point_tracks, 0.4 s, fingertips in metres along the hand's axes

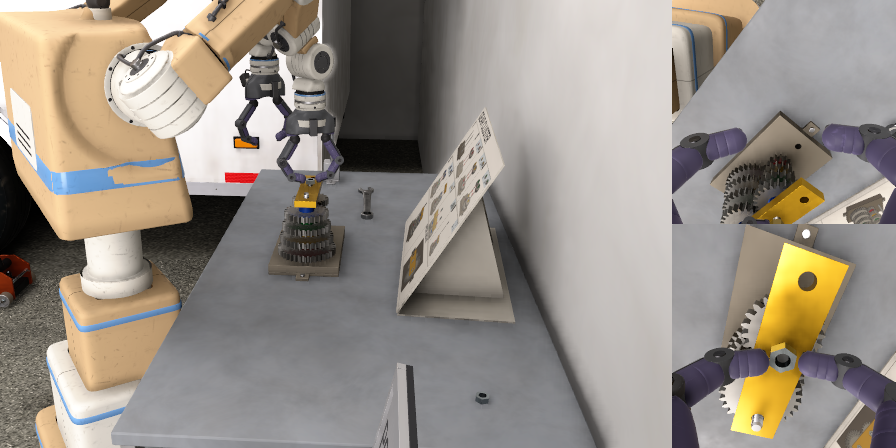R -49 -80 1385, 0 94 35, 98 -7 19, 18, tips 0 -18 130, 0 17 130. L -146 -170 1494, -1 94 35, 75 -23 62, 48, tips 0 33 130, 0 -32 131. Base. Camera 562, 1 -93 -36
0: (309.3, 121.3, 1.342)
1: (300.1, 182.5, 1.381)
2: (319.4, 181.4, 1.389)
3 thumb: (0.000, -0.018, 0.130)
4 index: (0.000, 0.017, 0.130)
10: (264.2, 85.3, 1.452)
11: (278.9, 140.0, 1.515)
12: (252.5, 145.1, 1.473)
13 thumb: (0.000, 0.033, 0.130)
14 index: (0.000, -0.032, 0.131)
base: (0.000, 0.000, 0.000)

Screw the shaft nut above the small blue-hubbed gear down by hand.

0: (309.3, 121.4, 1.343)
1: (301.1, 182.3, 1.383)
2: (318.3, 181.9, 1.387)
3 thumb: (0.000, -0.016, 0.130)
4 index: (0.000, 0.012, 0.130)
10: (264.3, 85.3, 1.452)
11: (278.9, 140.0, 1.515)
12: (252.6, 145.1, 1.473)
base: (0.000, 0.000, 0.001)
